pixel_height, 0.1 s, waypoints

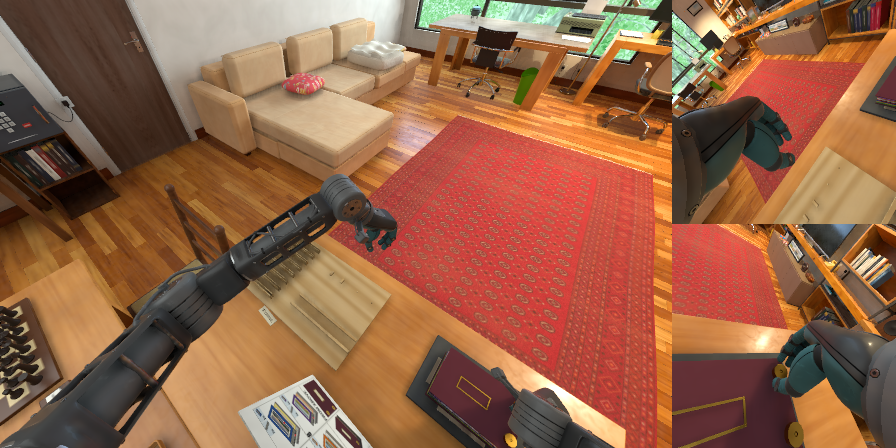R 443 740 75, 0 100 0, 97 0 25, 26, tips 15 28 124, 24 70 125, 6 69 124, -10 40 65. L 108 538 401, -3 100 -1, -90 -3 -43, 20, tips 15 -29 125, 24 -64 126, 6 -65 125, -10 -41 66. Base. Camera 818, 0 75 66, 100 0 0

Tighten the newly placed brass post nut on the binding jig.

R521405078500489500501t500501500i500501500m500500500r500500500 L376245280500500500501t500500500r500500500 B500500500
